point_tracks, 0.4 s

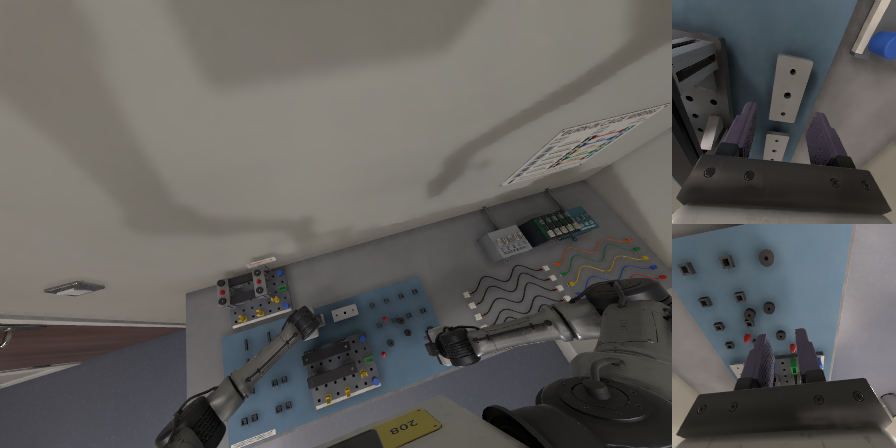R 317 389 731, 0 43 90, 33 85 -40, 28. L -95 374 835, 0 43 90, -29 -86 41, 58. Base. Camera 1011, 0 -43 -90
0: (449.0, 344.4, 0.622)
1: (428.5, 334.4, 0.741)
2: (435.9, 350.1, 0.721)
10: (305.6, 322.3, 0.727)
11: (307.1, 312.4, 0.852)
12: (312.2, 334.5, 0.819)
base: (0.000, 0.000, 0.000)

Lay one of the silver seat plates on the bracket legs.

0: (449.0, 344.6, 0.622)
1: (428.6, 334.6, 0.740)
2: (436.0, 350.3, 0.721)
10: (306.1, 321.1, 0.754)
11: (307.5, 311.7, 0.879)
12: (312.4, 333.1, 0.846)
